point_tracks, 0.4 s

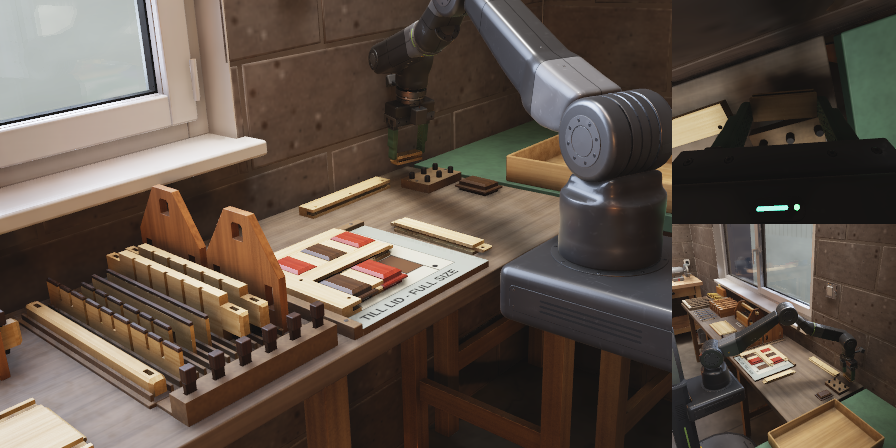R 165 -171 1858, -2 89 45, 84 -23 49, 71. Base. Camera 1359, -6 -94 -35
0: (409.2, 99.9, 1.803)
1: (390.1, 153.2, 1.835)
2: (421.2, 145.9, 1.880)
base: (0.000, 0.000, 0.000)

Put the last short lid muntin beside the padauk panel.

0: (409.1, 101.9, 1.730)
1: (392.8, 158.0, 1.756)
2: (415.6, 149.7, 1.810)
